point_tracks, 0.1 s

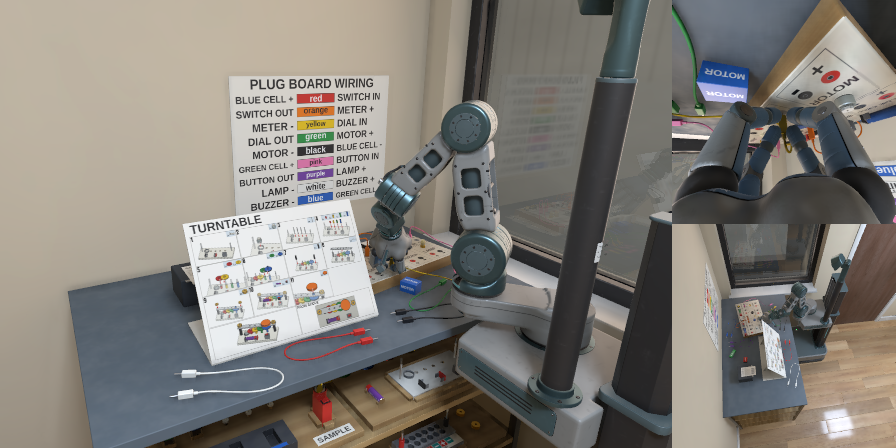R 153 105 1362, 10 54 83, -46 -72 52, 16, tips 0 -18 157, 18 0 158, 0 17 157, -18 0 157. Base. Camera 610, 2 -94 -33
0: (389.4, 238.4, 1.262)
1: (392.9, 265.3, 1.352)
2: (386.1, 255.6, 1.371)
3: (0.000, -0.018, 0.157)
4: (0.018, 0.000, 0.158)
5: (0.000, 0.017, 0.157)
6: (-0.018, 0.000, 0.157)
base: (0.000, 0.000, 0.000)

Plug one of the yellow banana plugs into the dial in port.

0: (389.4, 238.8, 1.263)
1: (391.4, 263.8, 1.357)
2: (387.4, 258.1, 1.368)
5: (0.000, 0.008, 0.153)
6: (-0.010, 0.000, 0.153)
